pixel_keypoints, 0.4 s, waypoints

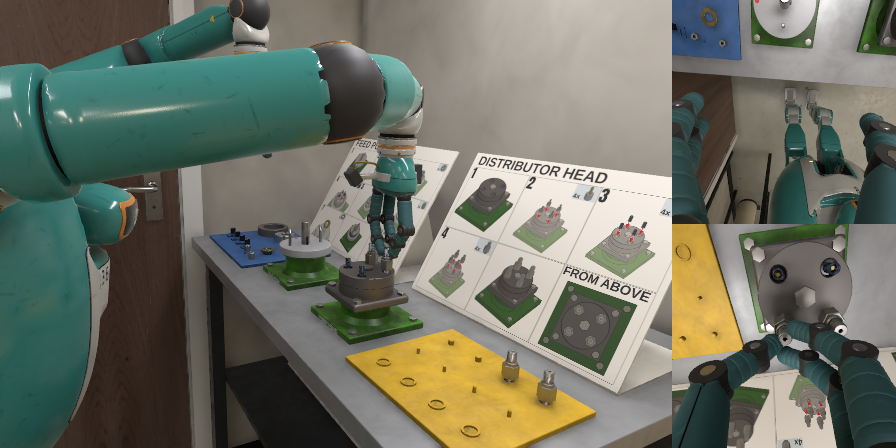R 89 37 808, -3 97 25, -41 -24 88, 0, tips 0 -9 145, 12 10 147, -12 1 144. L -157 -146 934, -2 97 24, 49 22 -85, 126, tips 0 75 145, 12 -74 147, -12 -74 147. Base. Camera 355, 2 -97 -23

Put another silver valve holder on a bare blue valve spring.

R558423494551536495555532494t500508496i500486495m500499499 L415283500 B500500500
